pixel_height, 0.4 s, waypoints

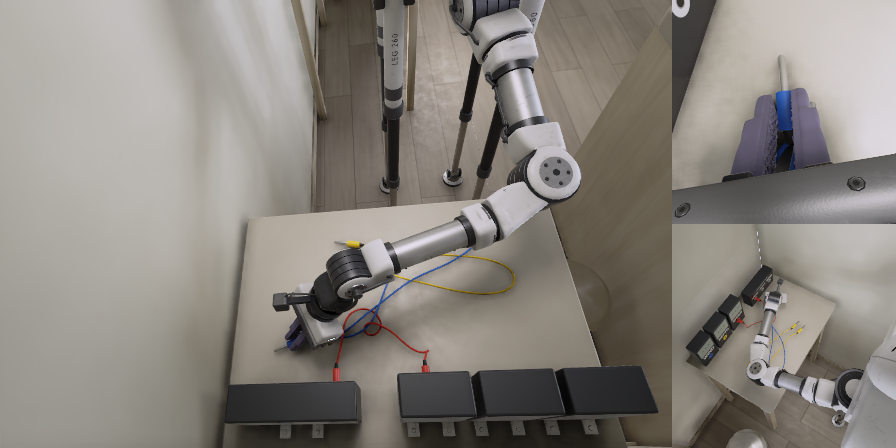R -190 759 170, -58 76 -29, -45 0 89, 12. Base. Camera 782, -12 87 48, 99 14 0

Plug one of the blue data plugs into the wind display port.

R314329067499494499488
